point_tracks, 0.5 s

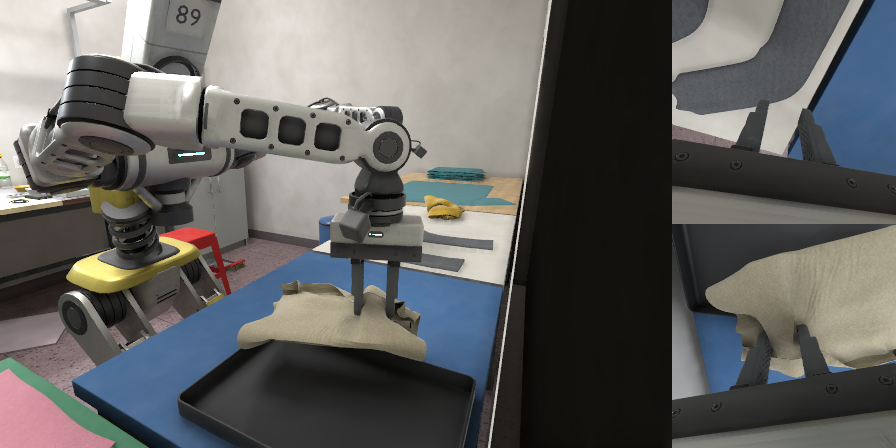R 51 109 468, 0 97 26, -99 -4 15, 30. L 125 -54 906, 0 97 26, -35 24 -91, 35. Base. Camera 319, 0 -97 -26
0: (375.9, 217.5, 0.437)
1: (392.2, 305.9, 0.464)
2: (354.5, 303.1, 0.472)
10: (384.8, 155.2, 0.875)
11: (380.7, 204.3, 0.881)
12: (385.4, 200.4, 0.931)
base: (0.000, 0.000, 0.000)

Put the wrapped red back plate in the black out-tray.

0: (380.3, 263.9, 0.369)
1: (394.2, 367.4, 0.391)
2: (360.6, 357.0, 0.409)
10: (384.7, 155.1, 0.875)
11: (380.7, 204.3, 0.881)
12: (385.4, 200.3, 0.931)
